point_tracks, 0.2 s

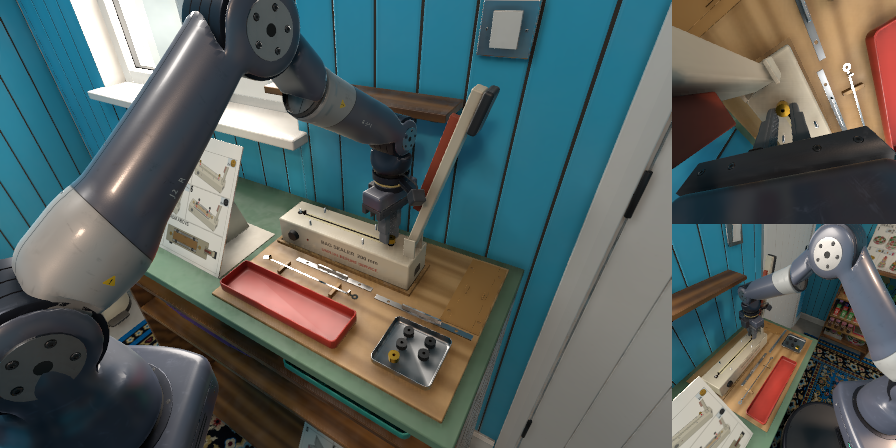R 111 22 803, 6 81 59, -73 43 -52, 19. Base. Camera 600, -6 -81 -59
0: (389.5, 183.7, 0.732)
1: (394.2, 229.2, 0.813)
2: (381.8, 237.6, 0.792)
base: (0.000, 0.000, 0.000)

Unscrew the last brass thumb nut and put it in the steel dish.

0: (388.9, 184.2, 0.730)
1: (389.2, 228.9, 0.814)
2: (385.6, 239.2, 0.787)
